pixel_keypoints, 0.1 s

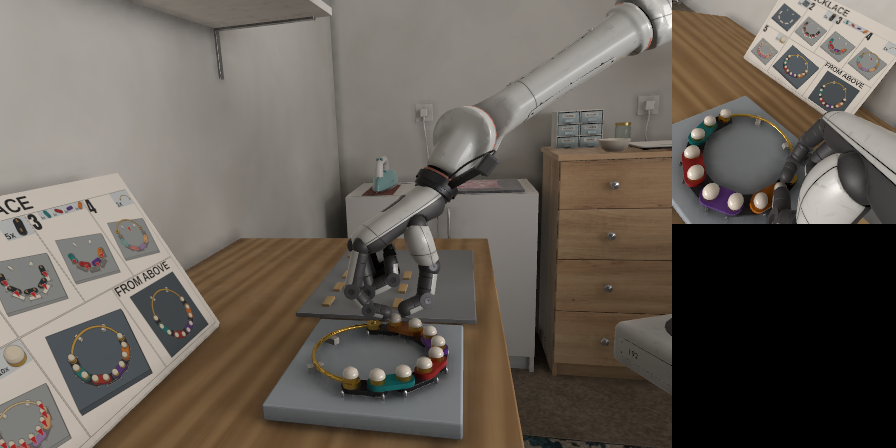R 83 136 702, 8 100 1, -100 8 -5, 1, tips 25 50 155, 26 81 157, 9 64 89, -15 61 80, -31 59 72. Base. Camera 334, -6 -97 -22

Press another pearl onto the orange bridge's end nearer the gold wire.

R551522502563646502553647502t500506497i500495497m500500500r500501500l501500500 B500500500
